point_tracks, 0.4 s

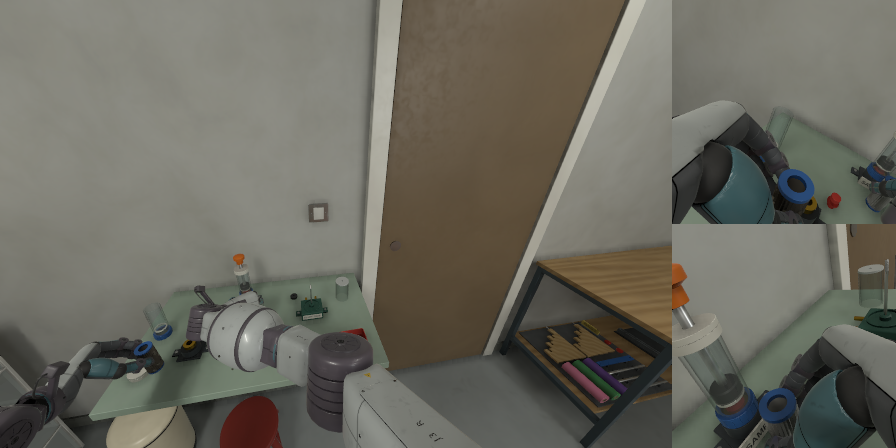R -360 312 876, -37 38 85, 85 -22 47, 31, tips 22 31 153, 30 82 154, 6 83 154. L -504 342 581, 47 32 82, 79 27 -55, 28, tips 21 -32 153, 30 -82 154, 6 -78 155. Camera 707, 0 -91 -42
0: (243.8, 300.2, 0.775)
1: (236.1, 305.3, 0.864)
2: (249.7, 300.3, 0.888)
3: (0.022, 0.031, 0.153)
4: (0.030, 0.082, 0.154)
5: (0.006, 0.083, 0.154)
10: (74.6, 364.0, 0.482)
11: (143.5, 360.4, 0.567)
12: (137.8, 349.4, 0.594)
13: (0.021, -0.032, 0.153)
14: (0.030, -0.082, 0.154)
15: (0.006, -0.078, 0.155)

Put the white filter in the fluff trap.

0: (242.7, 289.3, 0.757)
1: (236.0, 295.4, 0.847)
2: (245.6, 291.8, 0.865)
3: (0.022, 0.044, 0.151)
4: (0.029, 0.073, 0.152)
5: (0.006, 0.079, 0.153)
10: (74.6, 364.0, 0.482)
11: (142.6, 358.6, 0.572)
12: (138.7, 351.1, 0.590)
13: (0.021, -0.046, 0.150)
14: (0.029, -0.074, 0.152)
15: (0.006, -0.072, 0.152)
